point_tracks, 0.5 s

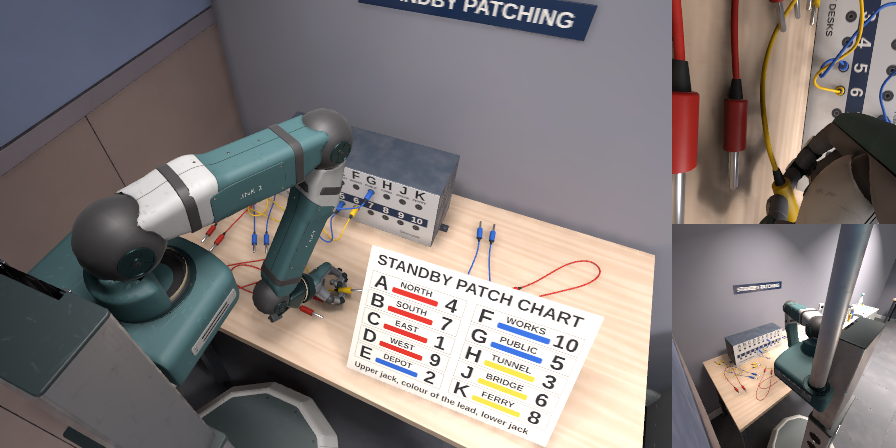R 29 165 1087, 77 47 43, 10 -76 64, 2, tips 20 34 106, 18 58 107, 6 44 64. Base. Camera 963, -5 -65 -76
0: (307.4, 269.8, 1.035)
1: (346.5, 294.4, 1.080)
2: (347.2, 286.8, 1.094)
3: (0.020, 0.034, 0.106)
4: (0.018, 0.058, 0.107)
5: (0.006, 0.044, 0.064)
base: (0.000, 0.000, 0.000)

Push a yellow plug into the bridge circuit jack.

0: (315.1, 242.1, 1.030)
1: (359.6, 261.5, 1.066)
2: (357.4, 257.8, 1.084)
3: (0.021, 0.050, 0.097)
4: (0.021, 0.042, 0.098)
5: (0.006, 0.045, 0.063)
